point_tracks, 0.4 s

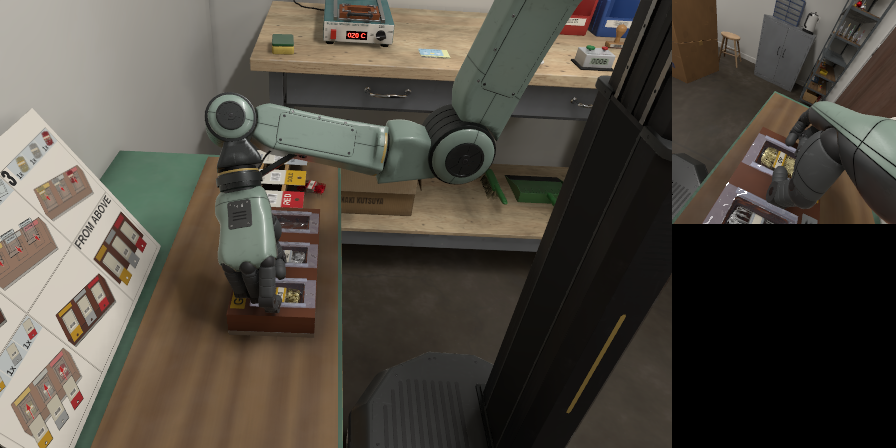R -88 103 773, 21 78 59, -1 61 -80, 23, tips 22 27 129, 22 86 131, 8 52 89, -13 48 79. Base. Camera 613, 5 -79 -61
0: (253.4, 229.6, 0.702)
1: (278.5, 281.0, 0.790)
2: (275.7, 301.3, 0.756)
3: (0.022, 0.027, 0.129)
4: (0.022, 0.086, 0.131)
5: (0.008, 0.052, 0.089)
6: (-0.013, 0.048, 0.079)
base: (0.000, 0.000, 0.000)

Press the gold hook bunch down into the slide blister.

0: (259.1, 221.3, 0.693)
1: (277.9, 279.4, 0.776)
2: (274.7, 298.4, 0.740)
6: (-0.013, 0.049, 0.080)
